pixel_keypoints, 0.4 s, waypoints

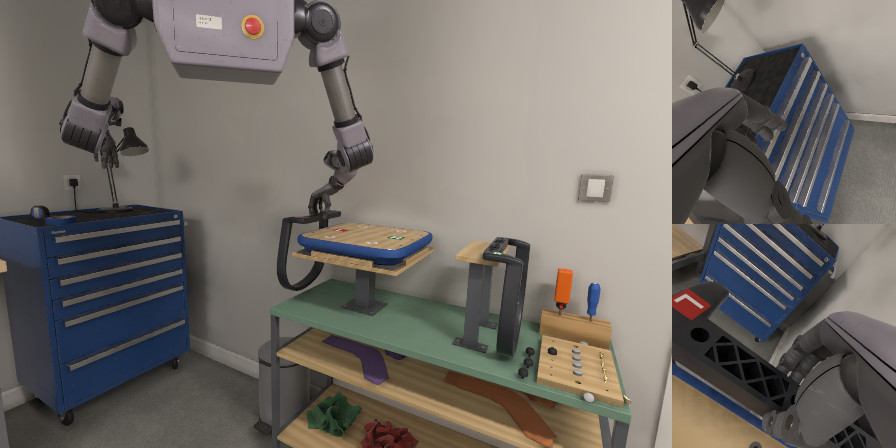R -68 -34 1481, -7 98 19, -86 -15 48, 31, tips 14 24 124, 23 70 126, 5 70 125, -13 70 122, -32 65 109. L -831 -216 1340, -2 99 17, 28 17 -94, 96, tips 15 12 123, 26 -105 124, 5 -106 125, -16 -106 122, -40 -102 103. Base. Camera 1263, 2 -99 -17

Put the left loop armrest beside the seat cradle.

R484443500486487503478486498t505545478i498471489m500483493r501491497l500498500 L271361500 B500500500
